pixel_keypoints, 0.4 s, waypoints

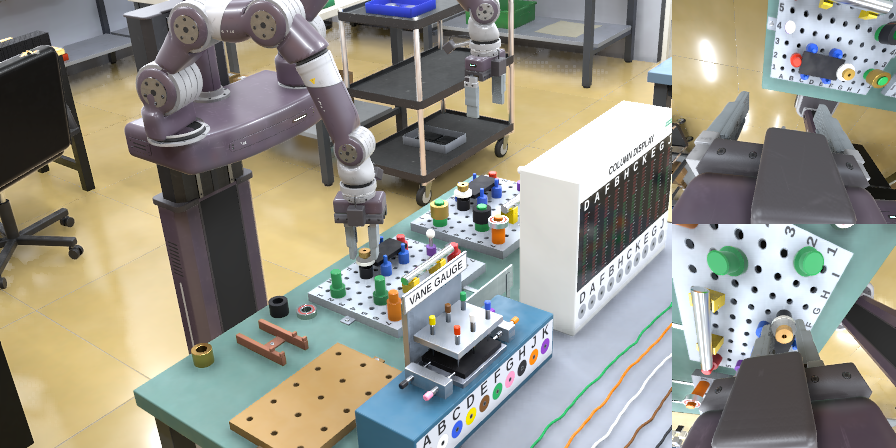R 56 54 1675, 9 89 44, -97 -2 24, 32. L 345 -274 1946, 9 89 46, -67 39 -63, 94. Base. Camera 892, -10 -89 -46

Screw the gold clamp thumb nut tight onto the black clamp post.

R522458500537531512517546488 L647246500634333500661311500 B500500500
